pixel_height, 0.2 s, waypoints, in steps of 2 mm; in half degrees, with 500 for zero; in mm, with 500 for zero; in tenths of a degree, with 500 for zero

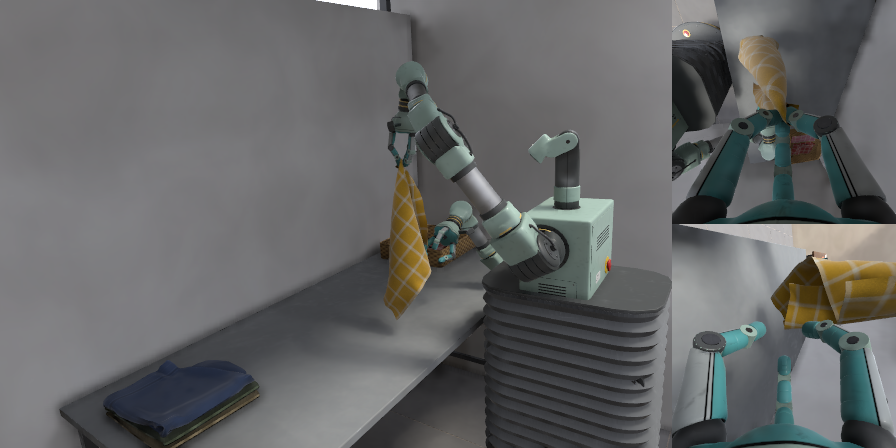R 291 511 1580, -57 38 -73, -68 -71 17, 48, tips 0 -32 146, 28 16 147, -28 16 147. L 185 177 1455, -14 98 15, -98 -16 11, 0, tips 0 7 148, 4 -8 147, -5 -5 147. Base. Camera 1492, -2 24 97, 100 8 0

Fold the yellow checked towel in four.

R433252490500500500499i500500500m500500500 L402160658500500500554t500464472i463527457m538525457 B500500500
